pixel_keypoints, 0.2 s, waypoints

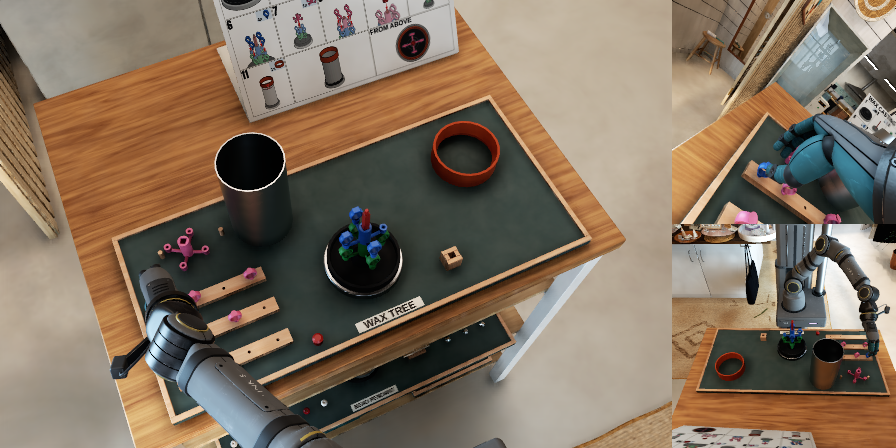R -255 109 966, -15 32 93, -34 -91 26, 19, tips 13 23 104, 20 55 106, 5 55 105. Base. Camera 968, -1 -47 -88

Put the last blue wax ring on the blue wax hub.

R318586512331636510323594511t500500500i500500500m500500500 B500500500
